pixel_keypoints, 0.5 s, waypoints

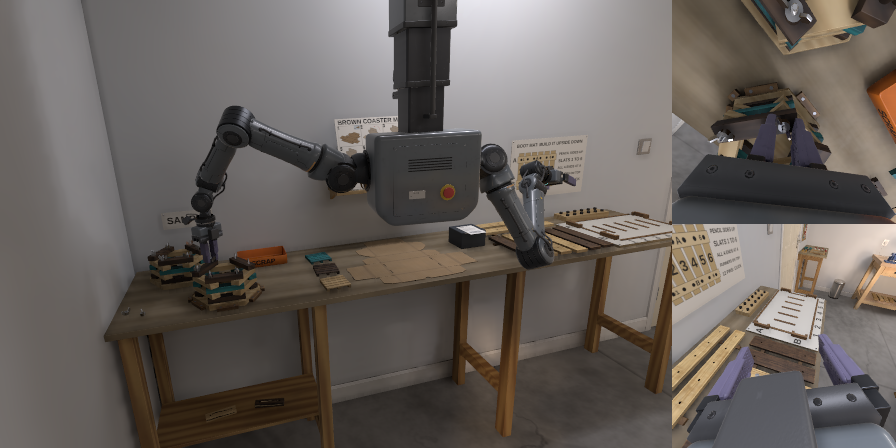R 913 -163 1654, 81 18 56, 58 -5 -82, 94. L -448 121 1451, 4 96 28, 58 -25 78, 24. Base. Camera 620, -5 -96 -28

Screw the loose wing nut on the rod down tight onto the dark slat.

R706429500 L370501500378547495372551505 B500500500
